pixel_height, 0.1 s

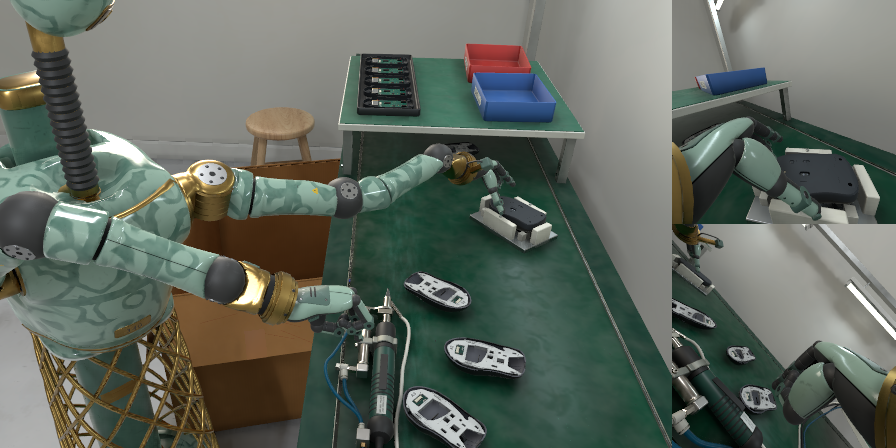R 30 555 578, 45 89 3, 89 -45 6, 0, tips 18 37 68, 14 40 105, 5 37 62. L 355 618 1058, 63 76 -17, -42 15 -90, 60, tips 13 11 103, 13 -87 105, 6 -37 61. Camera 693, 0 55 84, 100 -1 0

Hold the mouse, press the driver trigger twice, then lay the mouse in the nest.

R356335138t501501500i500500500m500500500 L505185098500500500501t500500500i500498499m500500500
